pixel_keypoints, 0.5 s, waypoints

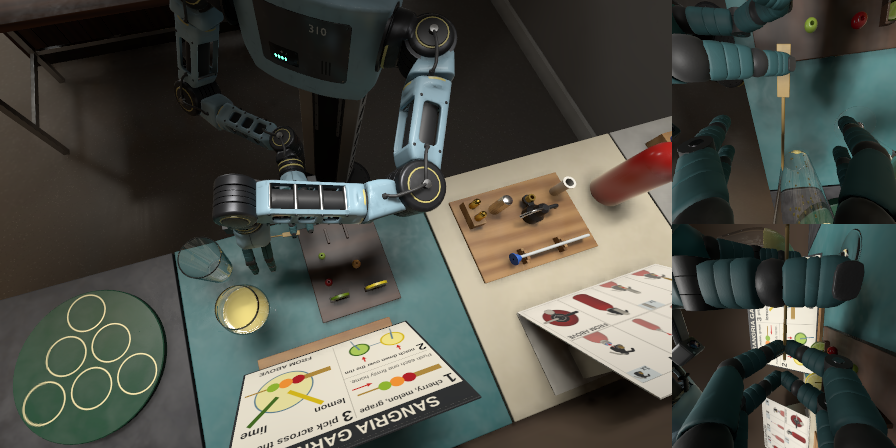R -76 12 704, 20 93 -31, -5 32 95, 0, tips 19 -5 129, 19 7 130, -19 2 128, -19 -8 129. L -166 35 702, -5 32 95, 17 94 -31, 112, tips 19 64 131, 19 -64 132, -19 -65 131, -19 64 131. Camera 795, 5 -32 -95

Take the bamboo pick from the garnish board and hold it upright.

R455435500464505501464509500t500525483i500463469m500470473r500534474 L400474371419545391423482387t500477500i500522499m500522500r500477500
